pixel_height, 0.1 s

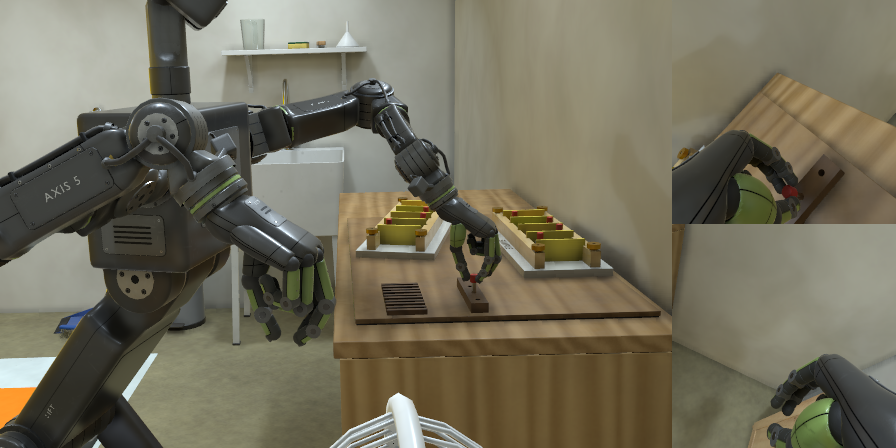R -55 260 731, 0 100 0, 98 0 -19, 14, tips 15 32 124, 24 61 126, 7 62 125, -10 40 66, -21 39 60. L 234 380 1332, -1 100 0, -96 -1 27, 8, tips 15 -36 125, 24 -59 125, 7 -59 125, -10 -40 66, -22 -39 59. Base. Camera 445, -1 21 98, 100 3 0

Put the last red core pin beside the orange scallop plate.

R287327186t500500500i501500500m500500500r500500499l500500500 L472273065500500500492t500499500i500503500m499501500r500500500l500500499 B500500500
